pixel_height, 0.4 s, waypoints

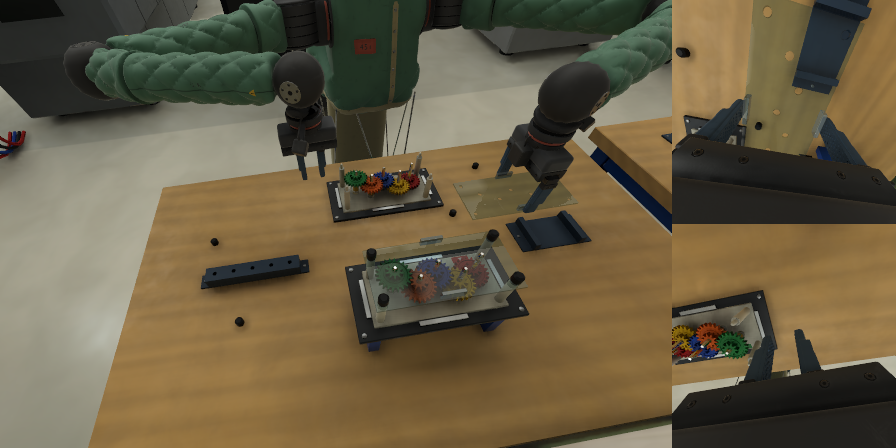R -75 461 507, 0 100 0, -98 0 -19, 29. L 354 473 448, 0 100 0, 15 0 -99, 99. Camera 587, -4 79 61, 100 5 0

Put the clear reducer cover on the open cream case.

R250201094500503500500 L441165131500500501490
